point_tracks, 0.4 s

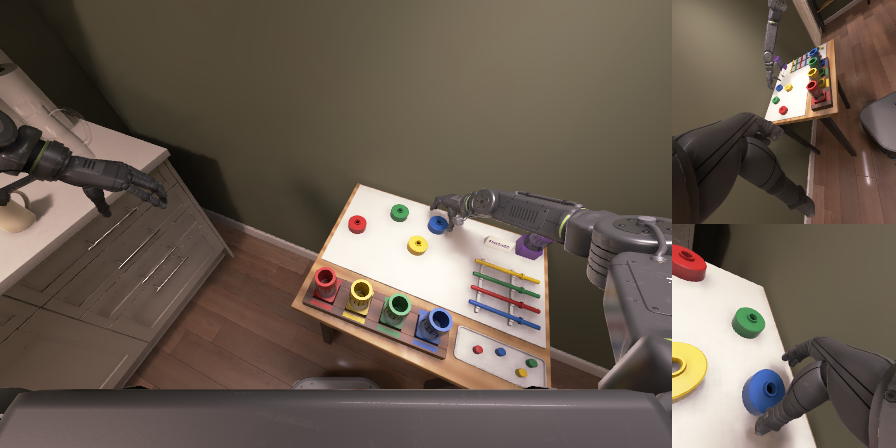R 334 -20 814, -1 57 82, -35 -77 54, 78, tips 12 -7 104, 20 84 106, 5 84 105, -8 34 55, -18 33 50. L -390 -31 500, -1 57 82, -97 21 -16, 81, tips 13 10 103, 18 -89 104, 3 -90 105, -11 -90 102, -24 -88 86. Base. Head 0 55. Camera 1560, 0 -57 -82
0: (455.6, 191.0, 0.716)
1: (449.9, 228.8, 0.788)
2: (432.3, 205.2, 0.841)
3: (0.012, -0.007, 0.104)
4: (0.020, 0.084, 0.106)
5: (0.005, 0.084, 0.105)
6: (-0.008, 0.034, 0.055)
7: (-0.018, 0.033, 0.050)
10: (84.7, 159.0, 0.401)
11: (104.8, 212.2, 0.492)
12: (161.3, 201.8, 0.507)
13: (0.013, 0.010, 0.103)
14: (0.018, -0.089, 0.104)
15: (0.003, -0.090, 0.105)
16: (-0.011, -0.090, 0.102)
17: (-0.024, -0.088, 0.086)
base: (0.000, 0.000, 0.000)
head: (0.000, 0.960)

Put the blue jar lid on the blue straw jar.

0: (453.8, 193.9, 0.726)
1: (448.2, 230.2, 0.799)
2: (431.7, 208.0, 0.849)
3: (0.012, -0.003, 0.104)
4: (0.020, 0.082, 0.105)
5: (0.006, 0.080, 0.105)
7: (-0.017, 0.033, 0.049)
10: (84.6, 159.0, 0.401)
11: (104.8, 212.3, 0.491)
12: (161.3, 201.9, 0.507)
